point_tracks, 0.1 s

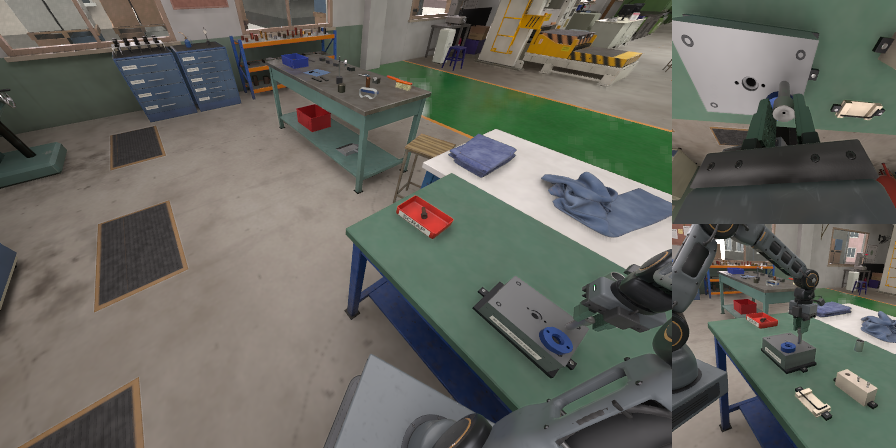R 588 217 520, 0 68 73, 79 45 -42, 25. Base. Camera 684, 0 -68 -73
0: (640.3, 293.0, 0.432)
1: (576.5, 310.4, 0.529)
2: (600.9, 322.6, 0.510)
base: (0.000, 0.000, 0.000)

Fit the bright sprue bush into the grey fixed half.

0: (612.7, 282.0, 0.451)
1: (562.0, 303.9, 0.543)
2: (572.3, 308.8, 0.535)
